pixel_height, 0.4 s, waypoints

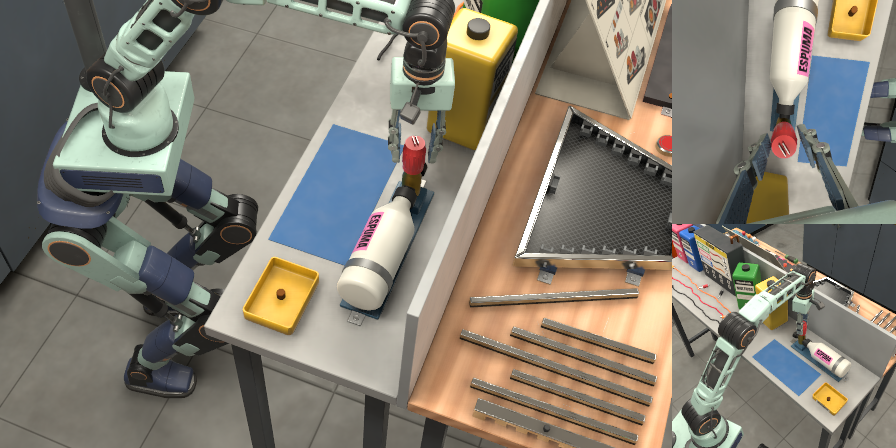R 125 1129 992, -1 100 -1, -100 -1 3, 48. Base. Camera 1278, -1 80 60, 100 1 0

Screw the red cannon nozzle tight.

R414148149499520500460 B500500500
